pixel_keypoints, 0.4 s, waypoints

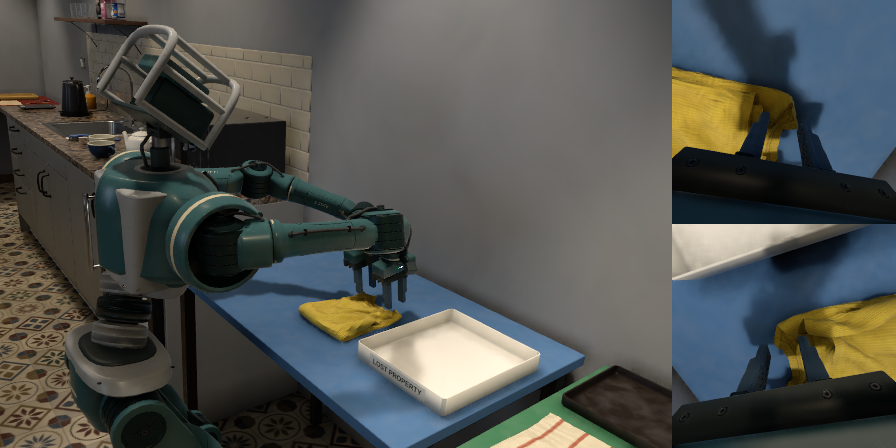R 154 199 1538, 6 92 40, -80 28 -53, 37. L 82 169 1624, 6 92 39, 79 -28 55, 37. Base. Camera 1507, 5 -95 -31

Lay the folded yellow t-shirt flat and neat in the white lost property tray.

R558534491569590493548603487 L528513496538568498518579493 B500500500
